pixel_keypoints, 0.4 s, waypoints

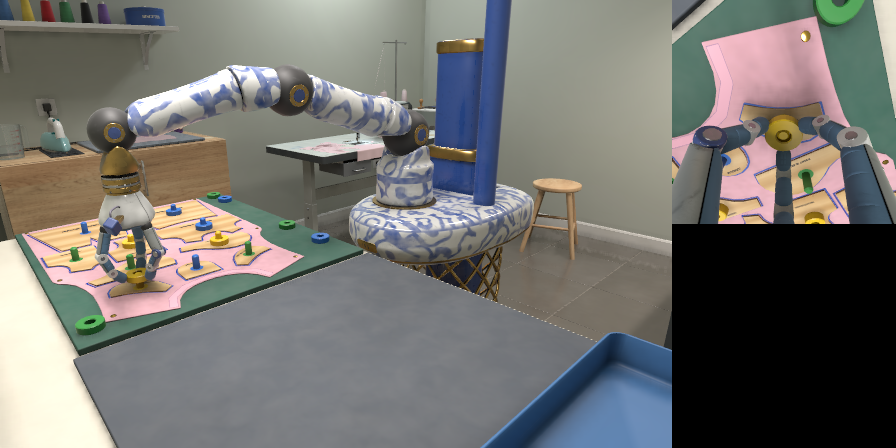R -361 84 836, 2 94 33, -94 -9 32, 36, tips 0 -27 146, 23 13 147, -22 12 146. Base. Camera 386, -3 -95 -32

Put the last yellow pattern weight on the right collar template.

R293488507314582508293578505t500499500i501500500m499500500 B500500500
